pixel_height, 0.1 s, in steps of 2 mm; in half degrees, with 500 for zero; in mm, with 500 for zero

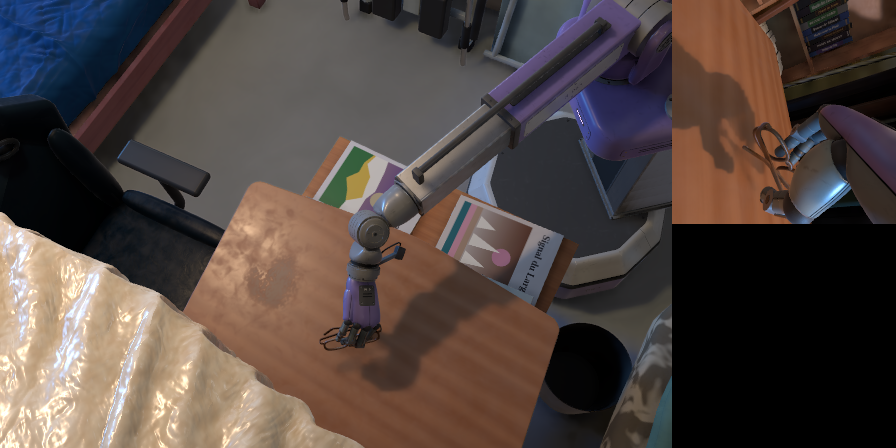R -101 1347 342, -41 86 -30, 25 -20 -95, 35, tips 15 18 122, 21 69 123, 4 67 123, -13 65 120, -28 65 108. Camera 2164, -9 91 40, 99 10 0

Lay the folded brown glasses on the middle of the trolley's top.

R353343397500500500485t498512498i500493499m500497499r500497499
